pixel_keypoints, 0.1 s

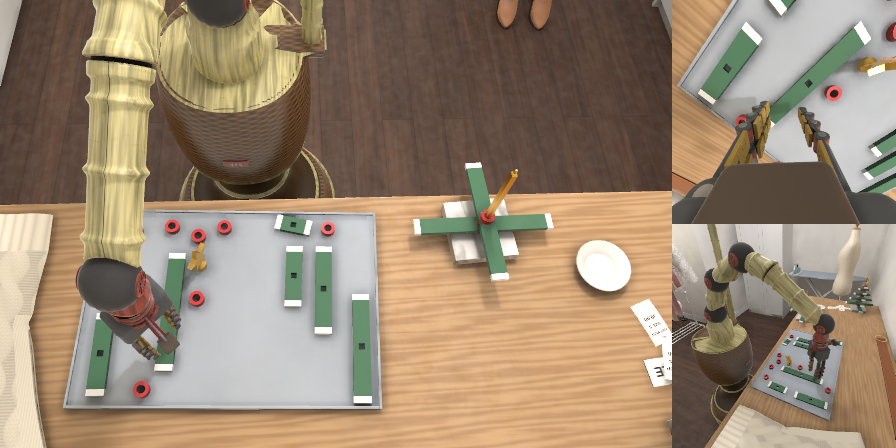R -308 193 1014, -4 43 90, 66 -66 35, 46. Base. Camera 1080, 4 -43 -90

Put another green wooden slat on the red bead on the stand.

R307634499306674504343652495 B500500500
